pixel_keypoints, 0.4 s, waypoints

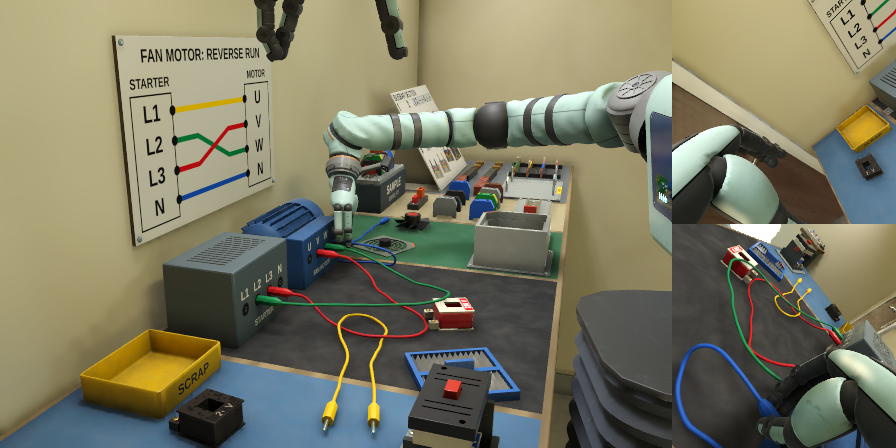R 16 28 1141, 0 96 27, -18 26 -95, 10, tips 16 27 105, 20 51 105, 6 48 105. L 1 -136 479, 1 96 27, 99 4 -17, 80, tips 13 6 104, 18 -86 105, 3 -86 105. Base. Camera 391, -1 -96 -27

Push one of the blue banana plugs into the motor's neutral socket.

R515426498515519501515528494t499496499i500503500m500504500 L499076502565230502437232501t500500500i500500500m500500500 B500500500
